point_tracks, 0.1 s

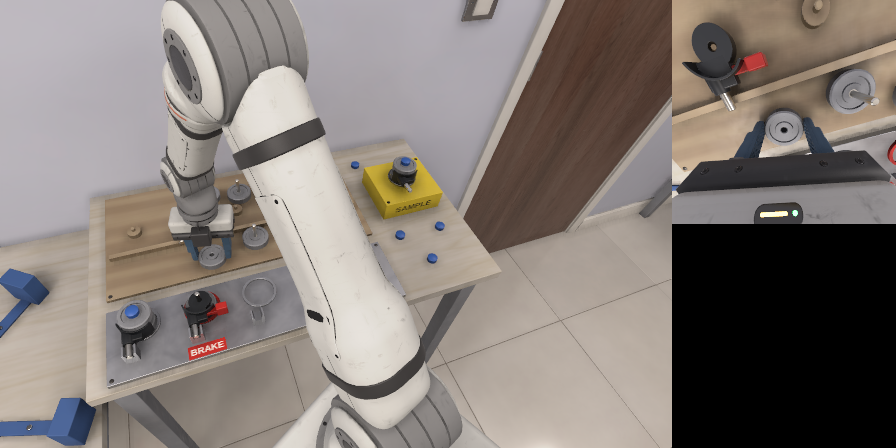R -257 59 829, -6 65 76, 99 -6 13, 55. Base. Camera 1594, 6 -65 -76
0: (199.5, 212.8, 0.738)
1: (192.1, 252.7, 0.825)
2: (229.2, 250.3, 0.834)
base: (0.000, 0.000, 0.000)

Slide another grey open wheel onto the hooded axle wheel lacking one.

0: (198.3, 209.7, 0.729)
1: (193.9, 250.1, 0.816)
2: (225.6, 248.2, 0.824)
